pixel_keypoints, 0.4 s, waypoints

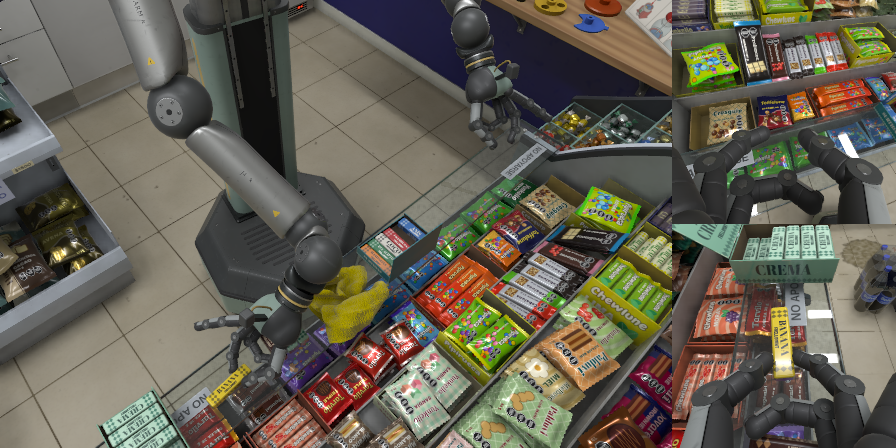R -157 246 844, -56 81 18, -71 -58 40, 15, tips 0 -18 145, 23 104 128, 0 15 147, -23 -22 97. L 343 -178 1045, 29 95 6, -92 30 -25, 27, tips 0 23 145, 23 -104 128, 0 -21 147, -23 22 98. Base. Camera 845, 2 -60 -80

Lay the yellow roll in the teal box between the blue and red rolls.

R444598450411695453401682446t500509497i500500500m500486495r500500500 L647288500653376499673367501t500501500i500500500m500500500r500500500 B500500500
